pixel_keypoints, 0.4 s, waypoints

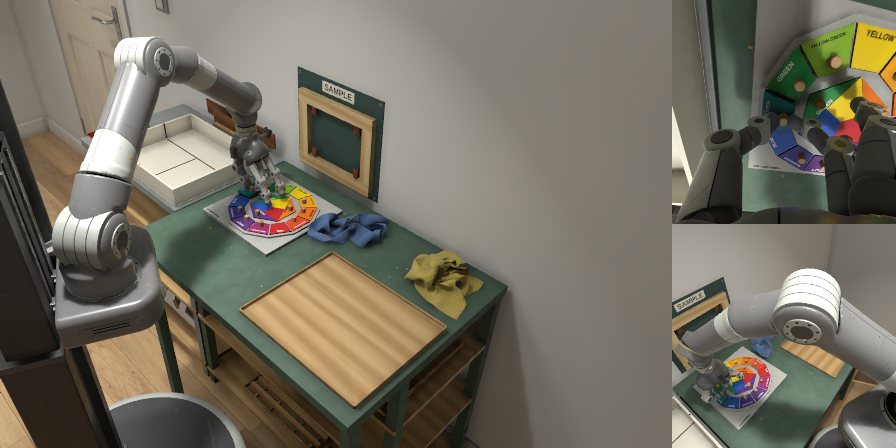R -258 -121 1752, 0 81 59, 79 36 -49, 8, tips 0 -18 175, 30 95 176, 0 14 177, -30 94 176. Camera 1009, 2 -80 -60

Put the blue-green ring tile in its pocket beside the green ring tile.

R412389502413440500418442503t500509497i500500500m500485494r500500500
